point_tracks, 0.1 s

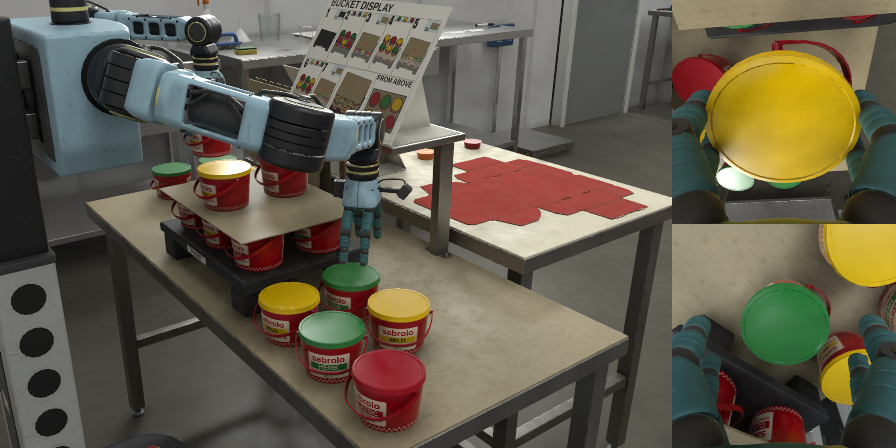R 48 38 1337, 0 93 37, -24 36 -90, 112, tips 19 -65 132, 19 66 131, -19 66 132, -19 -66 132. L -303 -237 1701, 0 93 37, -86 19 -48, 105, tips 20 59 132, 19 -62 132, -19 -62 132, -19 59 132. Base. Camera 675, -1 -93 -37
0: (361.4, 182.6, 1.292)
1: (367.4, 230.2, 1.396)
2: (352.6, 257.0, 1.277)
3: (0.019, -0.065, 0.132)
4: (0.019, 0.066, 0.131)
5: (-0.019, 0.066, 0.132)
6: (-0.019, -0.066, 0.132)
10: (205.4, 73.7, 1.657)
11: (183.6, 127.3, 1.671)
12: (232.9, 121.0, 1.730)
13: (0.020, 0.059, 0.132)
14: (0.019, -0.062, 0.132)
15: (-0.019, -0.062, 0.132)
16: (-0.019, 0.059, 0.132)
base: (0.000, 0.000, 0.000)

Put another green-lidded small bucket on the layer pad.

0: (361.1, 188.0, 1.294)
1: (366.9, 235.0, 1.398)
2: (353.7, 262.6, 1.279)
5: (-0.019, 0.066, 0.131)
10: (227.9, 71.8, 1.615)
11: (208.9, 126.6, 1.633)
12: (252.8, 120.6, 1.685)
13: (0.019, 0.020, 0.134)
14: (0.021, 0.003, 0.127)
15: (-0.017, 0.002, 0.127)
16: (-0.017, -0.002, 0.126)
